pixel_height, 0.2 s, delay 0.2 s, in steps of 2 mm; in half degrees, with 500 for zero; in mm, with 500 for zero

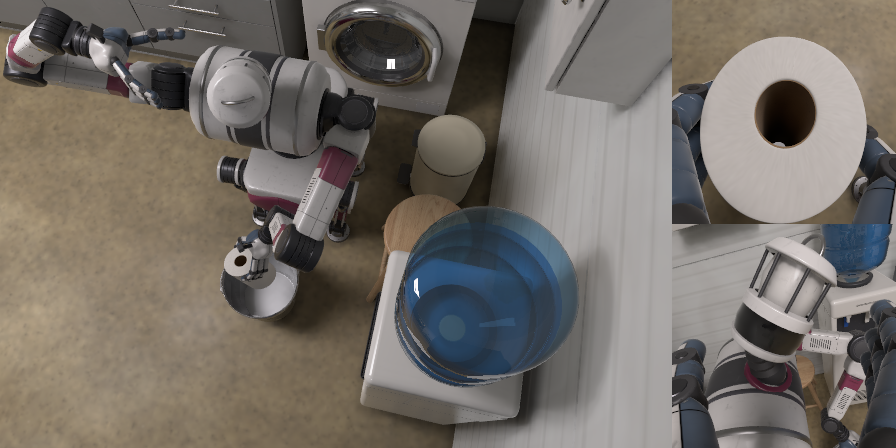R -375 947 698, 95 16 -26, -29 14 -95, 126, tips 0 -75 145, 23 74 147, 0 74 147, -23 74 147. L -347 1721 512, -58 74 -34, -49 1 87, 88, tips 0 52 146, 23 -48 147, 0 -53 147, -23 -52 147. Camera 2211, -3 94 35, 100 3 0

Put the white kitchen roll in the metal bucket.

R164065632500500500500 L249269196502516498485t500479500i500512500m500511500r500515500
